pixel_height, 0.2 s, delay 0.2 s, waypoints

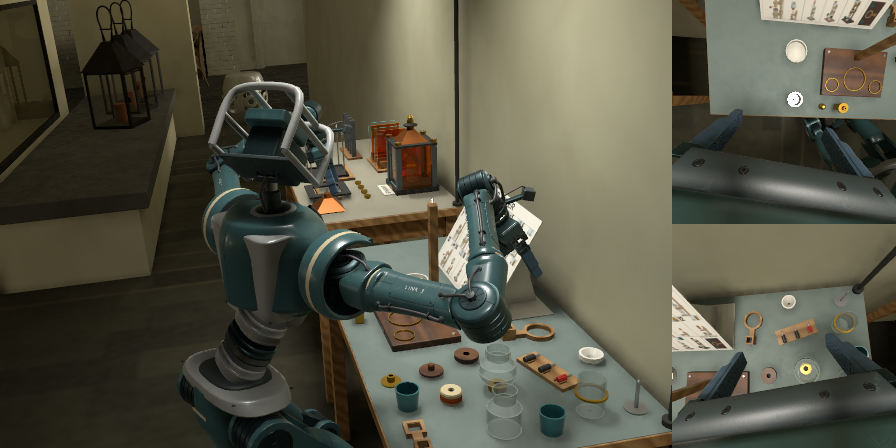R 348 617 1364, 47 86 18, 33 1 -94, 110. L -45 580 1886, 26 97 -1, -1 -1 -100, 110. Base. Camera 897, -2 35 94, 100 7 0

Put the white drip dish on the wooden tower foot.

R518260281 L337187304
